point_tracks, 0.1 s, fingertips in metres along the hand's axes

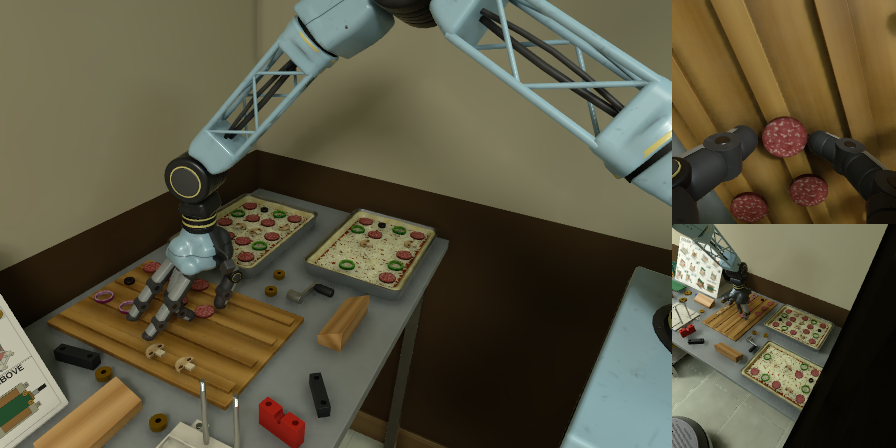R -258 159 954, -8 88 46, -76 25 -61, 42, tips 0 -35 175, 30 119 162, 0 31 178, -30 124 157. Camera 1515, 8 -88 -46
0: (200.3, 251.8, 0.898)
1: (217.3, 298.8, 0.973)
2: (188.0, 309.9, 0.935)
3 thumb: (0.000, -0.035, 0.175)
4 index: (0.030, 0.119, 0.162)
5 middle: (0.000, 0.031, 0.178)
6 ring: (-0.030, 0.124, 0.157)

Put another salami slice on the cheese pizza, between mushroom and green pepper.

0: (200.5, 252.5, 0.899)
1: (215.4, 300.3, 0.970)
2: (190.0, 309.8, 0.938)
3 thumb: (0.000, -0.031, 0.175)
4 index: (0.030, 0.125, 0.156)
5 middle: (0.000, 0.026, 0.178)
6 ring: (-0.030, 0.125, 0.157)
